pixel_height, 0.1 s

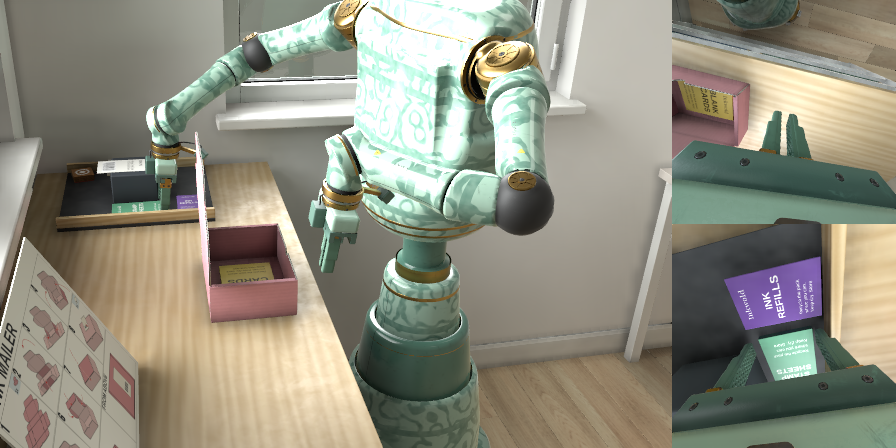R -388 811 1709, -9 100 -2, 25 0 -97, 84. L 8 668 1181, -15 99 4, 21 7 -98, 9. Base. Camera 839, 2 45 89, 100 -4 0

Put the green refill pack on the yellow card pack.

R163203023500500500500 L326262172500500500501 B500500500
